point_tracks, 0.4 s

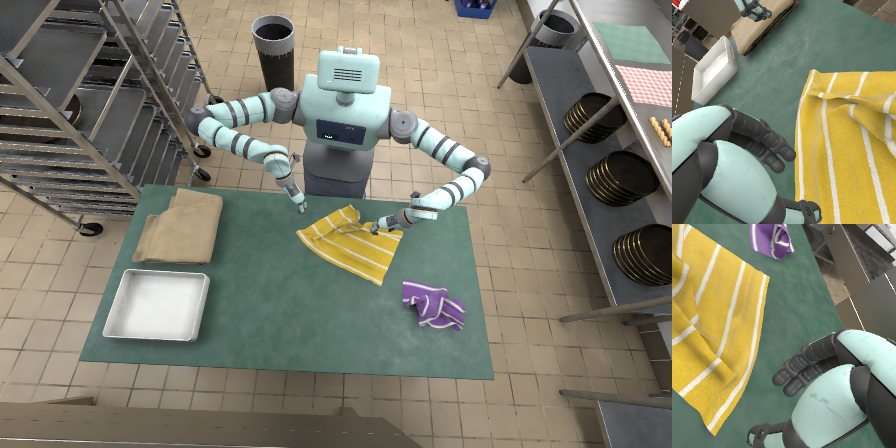R -138 -70 1082, -11 37 92, 60 76 -24, 36, tips 12 15 105, 18 63 105, 3 64 105. L 167 22 1061, -1 40 92, 100 -8 5, 37, tips 12 -14 105, 18 -64 105, 3 -63 105. Base. Camera 1147, 7 -43 -90
0: (296.4, 187.7, 0.971)
1: (292.3, 197.8, 1.089)
2: (301.1, 209.4, 1.075)
3: (0.012, 0.015, 0.105)
4: (0.018, 0.063, 0.105)
5: (0.003, 0.064, 0.105)
10: (388.0, 214.8, 0.951)
11: (390.1, 228.5, 1.063)
12: (374.3, 229.9, 1.060)
13: (0.012, -0.014, 0.105)
14: (0.018, -0.064, 0.105)
15: (0.003, -0.063, 0.105)
base: (0.000, 0.000, 0.000)

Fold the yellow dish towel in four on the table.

0: (298.5, 200.8, 1.015)
1: (295.5, 211.0, 1.132)
2: (304.1, 221.8, 1.116)
3: (0.012, 0.015, 0.104)
4: (0.018, 0.064, 0.105)
5: (0.004, 0.063, 0.105)
10: (387.2, 235.0, 0.983)
11: (387.9, 248.8, 1.091)
12: (372.6, 246.7, 1.092)
13: (0.012, -0.015, 0.105)
14: (0.018, -0.063, 0.105)
15: (0.003, -0.064, 0.105)
base: (0.000, 0.000, -0.001)
